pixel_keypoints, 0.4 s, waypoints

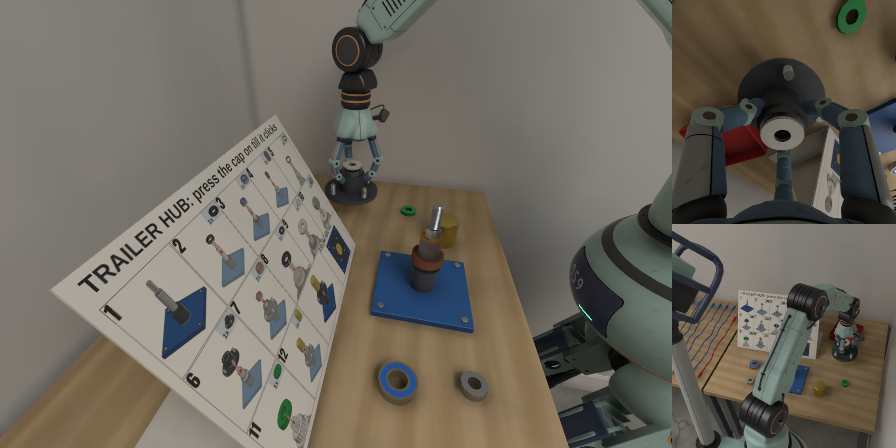R 39 -116 729, 0 83 56, 20 55 -81, 47, tips 0 -32 145, 25 16 145, -30 17 146. Base. Camera 418, 1 -83 -56

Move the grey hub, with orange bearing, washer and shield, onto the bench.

R515366539511433527516447546t500539478i457475465m547473464 B500500500
